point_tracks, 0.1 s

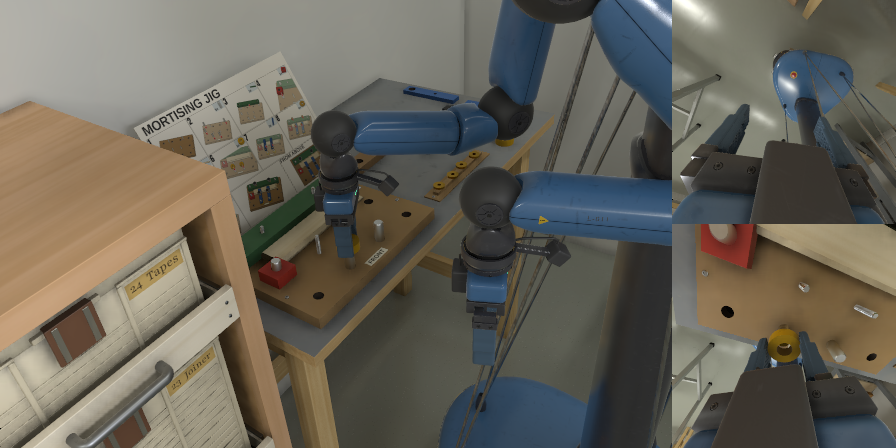R 21 33 1178, 11 81 58, 14 -59 79, 43. L 211 148 909, 11 81 58, 23 -59 77, 94. Base. Camera 1596, -11 -81 -58
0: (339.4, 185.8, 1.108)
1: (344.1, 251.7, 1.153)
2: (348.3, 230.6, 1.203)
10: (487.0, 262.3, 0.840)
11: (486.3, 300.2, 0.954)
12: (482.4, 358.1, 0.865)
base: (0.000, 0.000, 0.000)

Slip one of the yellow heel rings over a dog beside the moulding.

0: (339.6, 188.5, 1.110)
1: (344.4, 252.4, 1.159)
2: (348.0, 234.5, 1.201)
10: (487.1, 262.4, 0.839)
11: (486.4, 300.3, 0.953)
12: (482.5, 358.2, 0.865)
